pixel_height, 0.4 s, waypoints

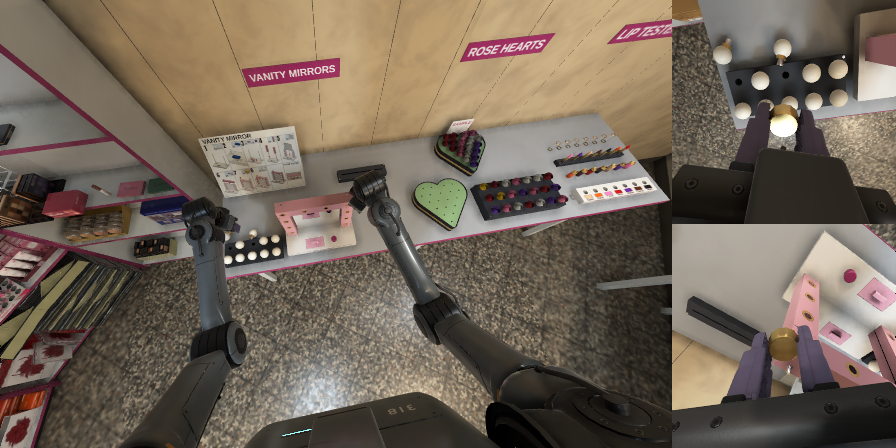R 86 710 367, 0 96 27, -62 21 -75, 28. L -387 781 299, -1 99 14, 99 3 -16, 28. Base. Head -10 68. Camera 1028, 0 93 37, 100 0 0

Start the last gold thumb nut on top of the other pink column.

R348186338480424486472 L244210308507447492472 B500500500 E501500
